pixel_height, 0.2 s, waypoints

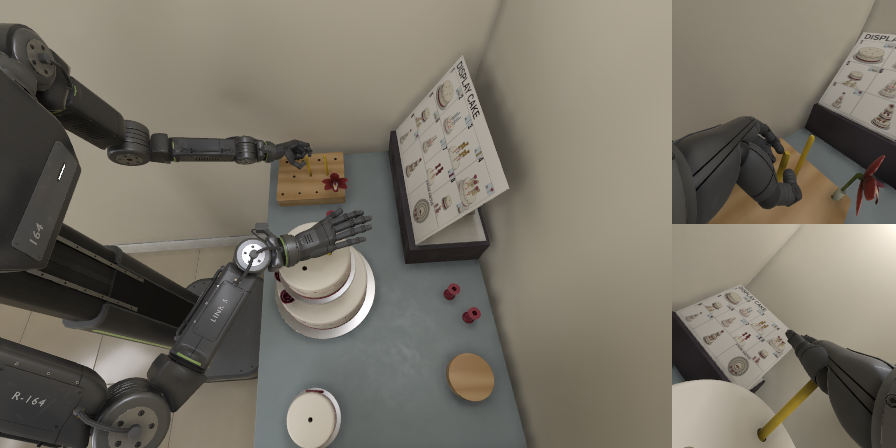R -39 653 301, 51 83 21, 77 -55 31, 25, tips 46 87 63, 23 121 81, 4 128 86, -15 122 82, -34 103 71. L -149 832 664, 74 58 -34, -42 0 -91, 13, tips 14 -21 90, 14 -57 92, 5 -37 62, -8 -34 55, -18 -33 50. Base. Camera 953, -6 89 46, 100 7 0

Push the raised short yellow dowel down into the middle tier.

R340243273500500500499t500500499i500500500m500500501r500500500l500499500 L308160122500500500499t500500501i499500500m500500499r500500500l501500499 B500500500
